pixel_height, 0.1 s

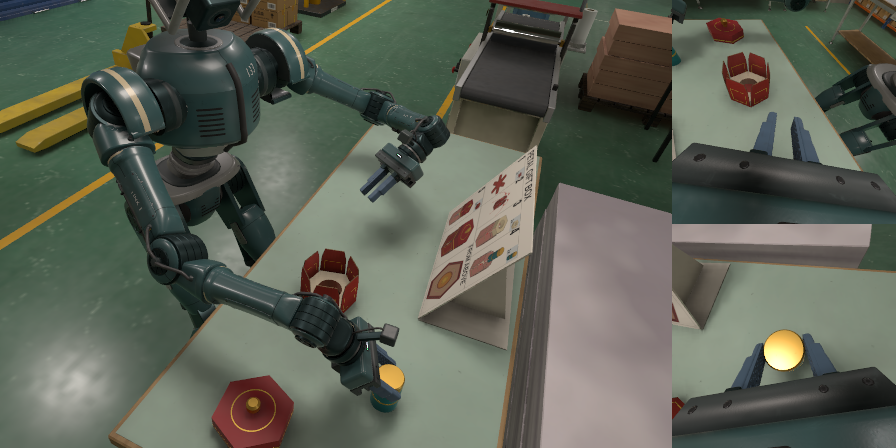R 153 700 435, 67 74 3, 3 1 -100, 52. L 129 606 859, -68 58 -45, -55 0 83, 22. Base. Camera 771, 5 63 77, 100 -8 0

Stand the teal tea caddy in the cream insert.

R389377073500500500494 B500500500
